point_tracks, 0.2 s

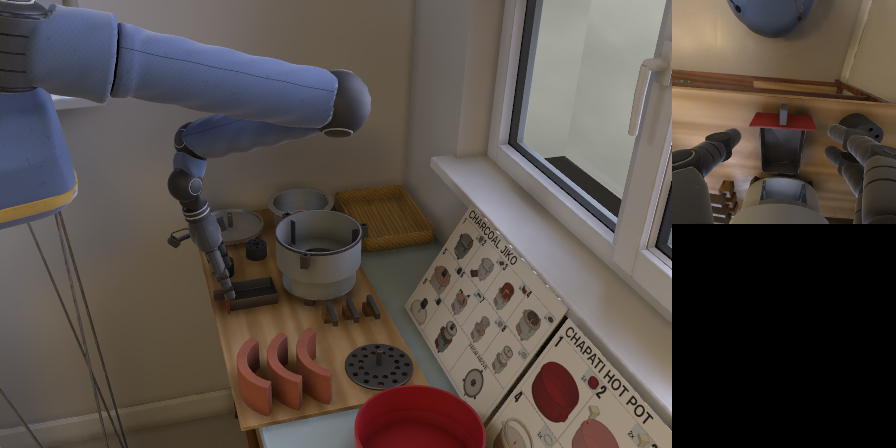R -265 126 1790, 24 81 54, -29 -47 84, 112, tips 0 -68 177, 15 67 178, -15 66 178. Camera 1847, 1 -87 -50
0: (206.3, 235.6, 1.726)
1: (227.8, 291.1, 1.735)
2: (218.8, 261.9, 1.846)
3: (0.000, -0.068, 0.177)
4: (0.015, 0.067, 0.178)
5: (-0.015, 0.066, 0.178)

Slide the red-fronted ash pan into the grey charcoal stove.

0: (208.6, 240.8, 1.733)
1: (230.2, 296.0, 1.744)
2: (220.6, 266.0, 1.854)
5: (-0.015, 0.067, 0.178)
